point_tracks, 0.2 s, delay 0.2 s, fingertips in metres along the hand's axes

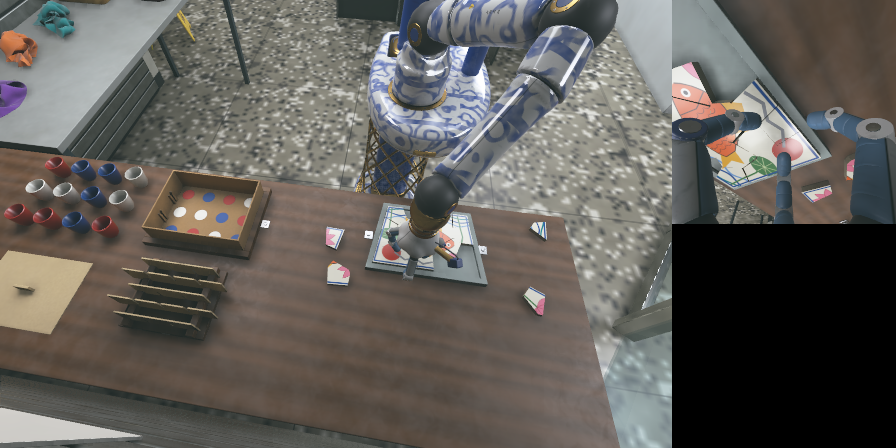R 175 84 779, 1 52 85, -97 22 -13, 57, tips 0 -36 137, 31 18 138, -32 18 138. Base. Camera 753, 0 -53 -85
0: (419.1, 233.2, 0.677)
1: (423.3, 254.5, 0.784)
2: (393.2, 261.9, 0.775)
3 thumb: (0.000, -0.036, 0.137)
4 index: (0.031, 0.018, 0.138)
5 middle: (-0.032, 0.018, 0.138)
base: (0.000, 0.000, 0.000)

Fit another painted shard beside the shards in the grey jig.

0: (368.5, 240.7, 0.668)
1: (375.9, 256.0, 0.783)
2: (351.2, 274.1, 0.758)
5 middle: (-0.031, 0.018, 0.137)
